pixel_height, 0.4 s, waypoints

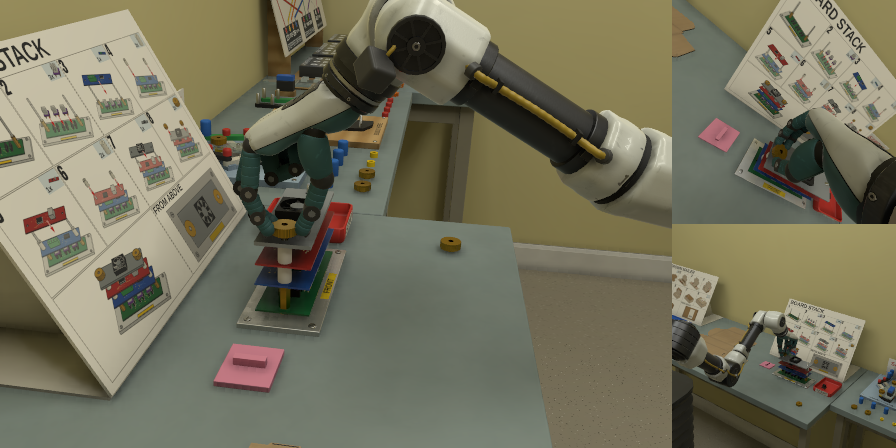R -42 265 616, -1 100 1, -99 -2 15, 17, tips 15 29 124, 24 61 125, 6 62 125, -10 43 56, -22 42 51. Base. Camera 372, 1 40 92, 100 -3 0

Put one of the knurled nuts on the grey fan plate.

R283221107499500498513t500492501i500510500m500509500r500499501l501499500 B500500500
